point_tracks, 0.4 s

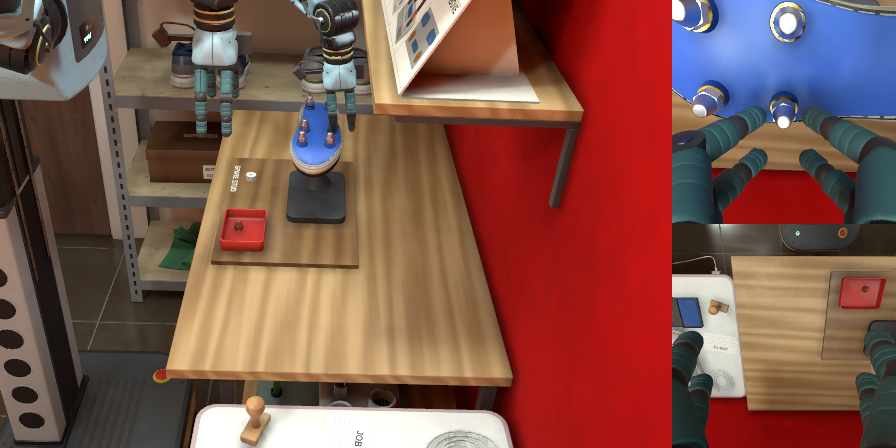R -183 -181 1165, -5 82 57, -2 -57 82, 112, tips 19 -66 131, 19 66 131, -19 66 131, -19 -66 131. L 12 -214 1543, 5 82 57, -4 -57 82, 25, tips 19 20 131, 19 -20 131, -19 -21 131, -19 20 131. Base. Camera 940, 5 -82 -57
0: (214.2, 32.8, 1.096)
1: (213.0, 126.8, 1.111)
2: (222.1, 89.2, 1.219)
3: (0.019, -0.066, 0.131)
4: (0.019, 0.066, 0.131)
5: (-0.019, 0.066, 0.131)
6: (-0.019, -0.066, 0.131)
10: (337.8, 64.8, 1.475)
11: (340.4, 114.6, 1.562)
12: (341.4, 124.4, 1.525)
13: (0.019, 0.020, 0.131)
14: (0.019, -0.020, 0.131)
15: (-0.019, -0.021, 0.131)
16: (-0.019, 0.020, 0.131)
base: (0.000, 0.000, 0.000)

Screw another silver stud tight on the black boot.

0: (214.1, 32.7, 1.096)
1: (212.9, 126.7, 1.111)
2: (222.0, 89.1, 1.219)
10: (337.6, 66.6, 1.478)
11: (339.6, 116.2, 1.564)
12: (342.0, 125.6, 1.530)
13: (0.019, 0.018, 0.131)
14: (0.019, -0.018, 0.131)
15: (-0.019, -0.018, 0.131)
16: (-0.019, 0.018, 0.131)
